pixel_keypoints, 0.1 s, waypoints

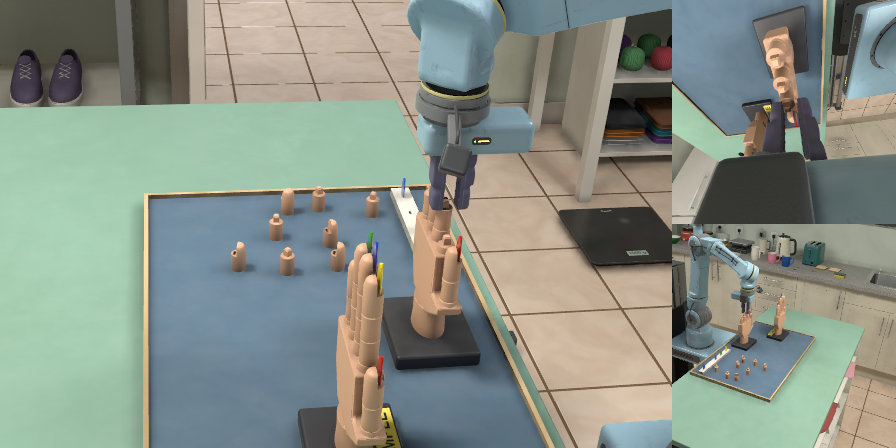R 104 -28 1032, -5 86 51, 99 -4 16, 14. Camera 688, 5 -86 -51

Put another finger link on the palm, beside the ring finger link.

R615279497587450497620450497
